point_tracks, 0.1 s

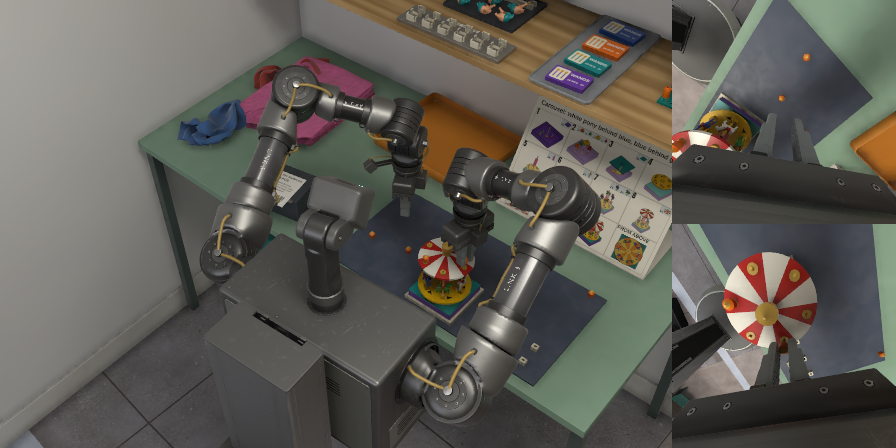R 284 74 1865, 4 70 71, 80 -45 40, 13. L 167 -41 2006, 5 70 71, 26 -70 67, 22. Base. Camera 1566, -5 -70 -71
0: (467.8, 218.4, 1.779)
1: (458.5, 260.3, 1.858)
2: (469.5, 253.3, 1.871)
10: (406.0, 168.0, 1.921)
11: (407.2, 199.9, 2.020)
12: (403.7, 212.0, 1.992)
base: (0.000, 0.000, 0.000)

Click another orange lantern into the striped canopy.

0: (467.5, 219.8, 1.783)
1: (460.3, 260.2, 1.864)
2: (467.1, 255.9, 1.872)
10: (406.1, 168.1, 1.921)
11: (407.3, 199.9, 2.020)
12: (403.7, 212.0, 1.992)
